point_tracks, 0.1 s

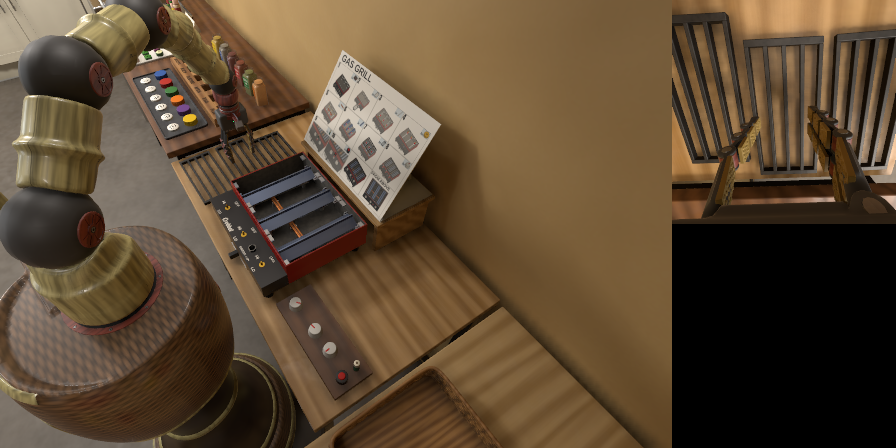R -339 -258 1344, 0 62 78, -84 42 -33, 69. Base. Camera 946, 0 -62 -78
0: (232.8, 123.1, 1.250)
1: (251.6, 146.4, 1.358)
2: (228.4, 155.4, 1.329)
base: (0.000, 0.000, 0.000)

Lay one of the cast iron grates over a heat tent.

0: (232.4, 125.5, 1.253)
1: (251.1, 148.6, 1.362)
2: (228.0, 157.6, 1.333)
